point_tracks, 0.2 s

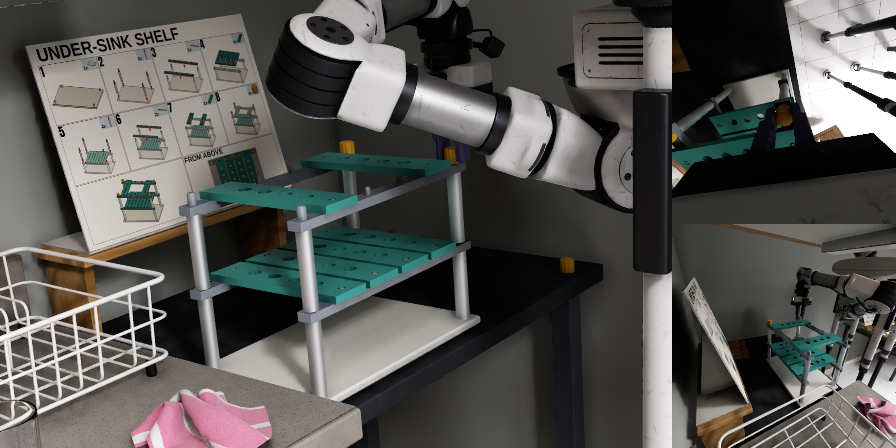R 160 -99 1483, 9 96 25, 75 10 -65, 22. Base. Camera 1406, -9 -96 -25
0: (446.5, 63.3, 1.453)
1: (439.6, 150.0, 1.497)
2: (464.6, 151.8, 1.470)
base: (0.000, 0.000, 0.000)

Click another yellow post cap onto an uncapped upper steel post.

0: (446.7, 62.5, 1.453)
1: (435.4, 149.0, 1.501)
2: (468.9, 151.4, 1.465)
